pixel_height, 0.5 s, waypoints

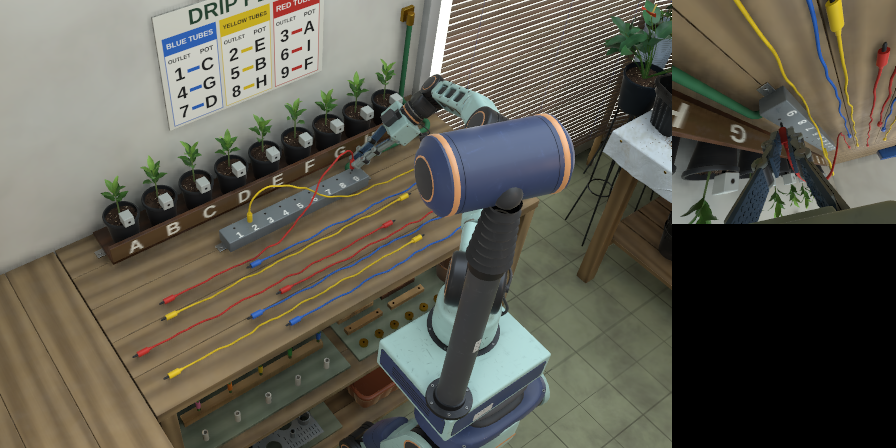R 112 1399 1531, -69 71 -17, 25 1 -97, 12. Base. Camera 1486, 3 73 68, 100 -4 0

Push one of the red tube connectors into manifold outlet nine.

R357161077497500500488 B500501500
